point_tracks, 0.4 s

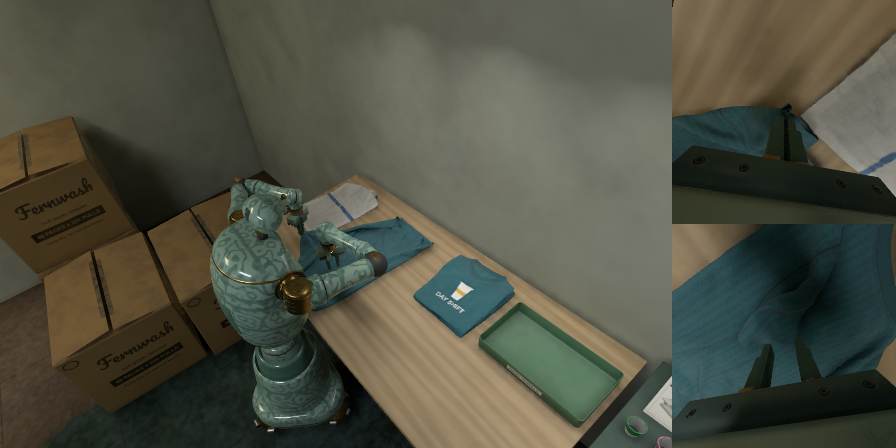R -12 184 1829, 14 73 67, -95 29 -11, 30. L -170 30 1991, 13 73 67, 52 -62 58, 4. Base. Camera 1428, -14 -73 -67
0: (328.3, 245.3, 1.749)
1: (337.7, 262.2, 1.831)
2: (327.2, 265.5, 1.826)
10: (295.6, 210.8, 1.911)
11: (301.7, 227.7, 1.998)
12: (298.9, 230.7, 1.984)
base: (0.000, 0.000, 0.000)

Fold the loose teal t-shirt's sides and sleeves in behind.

0: (328.9, 250.0, 1.774)
1: (338.0, 266.5, 1.857)
2: (327.5, 269.6, 1.851)
10: (295.3, 210.8, 1.916)
11: (301.4, 227.7, 2.003)
12: (298.6, 230.8, 1.989)
